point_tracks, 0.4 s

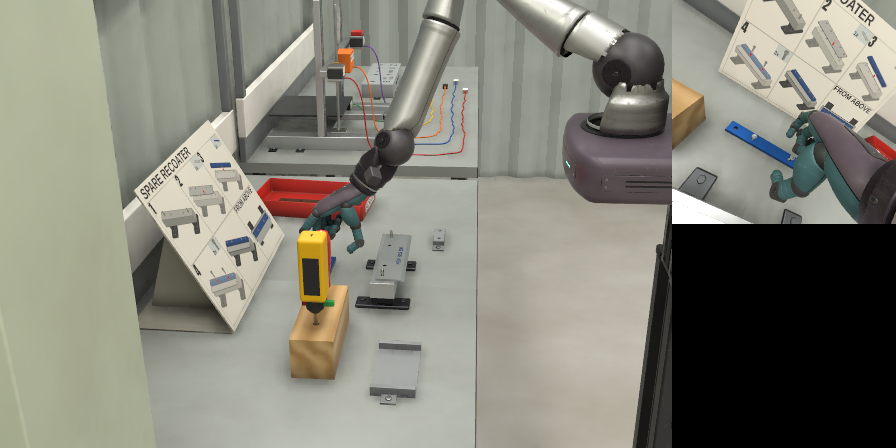R -7 52 1632, -1 96 26, -99 -4 14, 36, tips 15 11 113, 15 82 113, 6 44 74, -10 40 65, -21 39 59. Base. Camera 752, -3 -92 -39
0: (331.4, 189.4, 1.600)
1: (345.7, 250.8, 1.628)
2: (316.7, 249.4, 1.636)
3: (0.015, 0.011, 0.113)
4: (0.015, 0.082, 0.113)
5: (0.006, 0.044, 0.074)
6: (-0.010, 0.040, 0.065)
7: (-0.021, 0.039, 0.059)
base: (0.000, 0.000, 0.000)

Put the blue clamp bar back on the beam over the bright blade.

0: (319.5, 214.4, 1.602)
1: (334.3, 272.4, 1.645)
2: (305.7, 270.3, 1.653)
4: (0.016, 0.083, 0.114)
